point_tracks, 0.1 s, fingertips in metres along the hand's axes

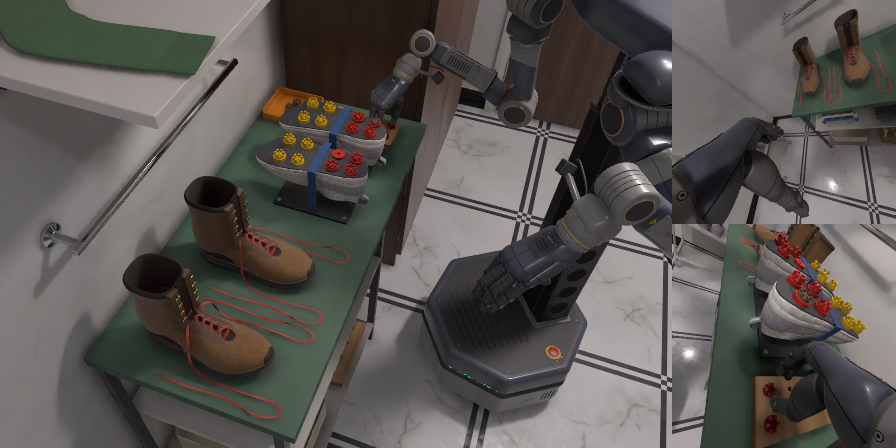R 139 -275 1661, -1 65 76, -81 43 -39, 30, tips 15 24 125, 24 69 125, 6 70 125, -10 40 66, -21 39 60. L 289 102 987, -1 65 76, 97 -17 16, 96, tips 15 12 123, 21 -106 124, 4 -106 125, -13 -107 122, -28 -104 102. Base. Camera 1144, 1 -65 -76
0: (388.5, 87.7, 1.570)
1: (392.2, 120.2, 1.671)
2: (378.0, 126.9, 1.652)
3 thumb: (0.015, 0.024, 0.125)
4 index: (0.024, 0.069, 0.125)
5 middle: (0.006, 0.070, 0.125)
6 ring: (-0.010, 0.040, 0.066)
7 little: (-0.021, 0.039, 0.060)
10: (530.1, 238.6, 0.896)
11: (543.8, 278.5, 0.996)
12: (478.4, 291.6, 0.977)
13 thumb: (0.015, 0.012, 0.123)
14 index: (0.021, -0.106, 0.124)
15 middle: (0.004, -0.106, 0.125)
16 ring: (-0.013, -0.107, 0.122)
17 little: (-0.028, -0.104, 0.102)
base: (0.000, 0.000, 0.000)

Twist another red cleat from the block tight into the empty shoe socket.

0: (388.4, 89.2, 1.574)
1: (392.1, 121.5, 1.674)
2: (377.9, 128.2, 1.655)
4 index: (0.023, 0.070, 0.125)
10: (530.1, 238.5, 0.896)
11: (543.7, 278.5, 0.996)
12: (478.3, 291.6, 0.977)
